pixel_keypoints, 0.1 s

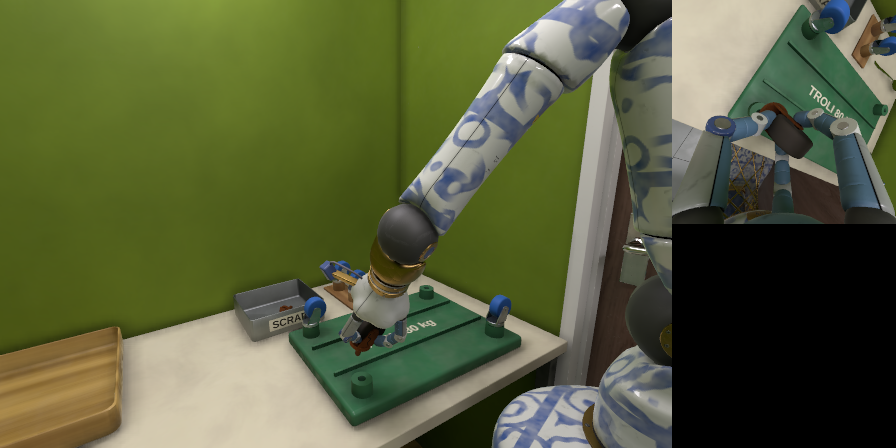R 52 186 618, -14 69 71, 81 -33 49, 26, tips 0 -18 144, 16 12 144, -23 10 146. Base. Camera 486, -4 -97 -25

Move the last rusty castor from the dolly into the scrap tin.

R538567516516633521529621510t500527484i465480472m543481466 B500500500
